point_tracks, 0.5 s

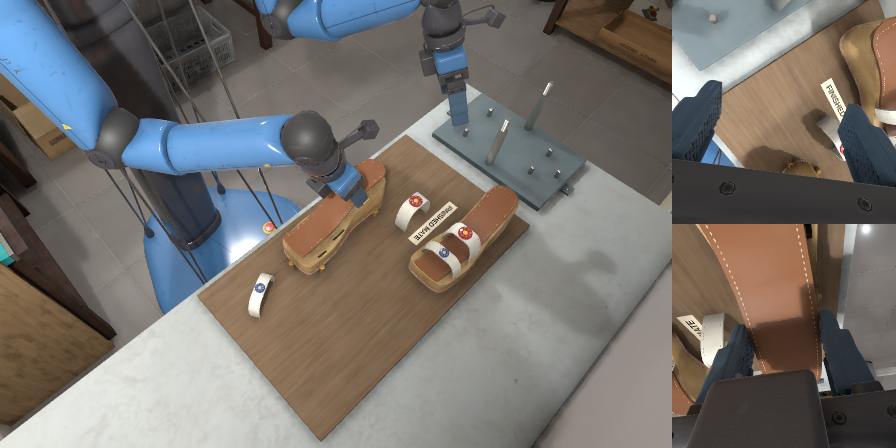R 22 -65 864, 28 25 93, -69 -62 38, 55. L 222 -230 865, 30 63 72, 3 75 -66, 94. Camera 809, 1 -52 -85
0: (327.7, 164.6, 0.753)
1: (360.7, 200.3, 0.850)
2: (332.8, 176.6, 0.879)
10: (445.0, 42.9, 0.779)
11: (459.4, 119.0, 0.827)
12: (447.0, 84.3, 0.903)

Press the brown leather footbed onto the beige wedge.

0: (327.0, 170.7, 0.764)
1: (358.3, 203.2, 0.863)
2: (334.3, 182.7, 0.888)
10: (445.0, 43.0, 0.779)
11: (459.4, 119.0, 0.827)
12: (447.0, 84.3, 0.903)
